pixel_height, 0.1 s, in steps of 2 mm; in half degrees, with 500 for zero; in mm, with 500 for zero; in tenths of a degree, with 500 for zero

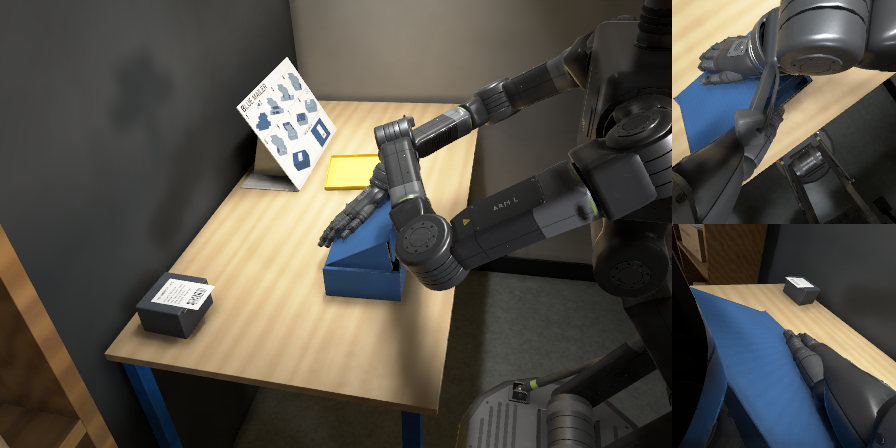R 2 798 1063, 5 96 -26, -97 -1 -24, 28, tips 56 104 74, 27 141 99, 4 153 102, -18 144 98, -40 122 86. L 166 689 1012, 77 63 -8, 59 -76 -28, 29, tips 55 -104 75, 27 -143 97, 4 -153 103, -17 -140 103, -40 -123 85. Base. Camera 1649, -5 57 82, 100 9 0

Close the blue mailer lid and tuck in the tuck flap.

R364247418505499515502t500500501i500503498m500500500l500500500 L437211480500500501501i500500500m500497497r500495494l501500500 B500500500
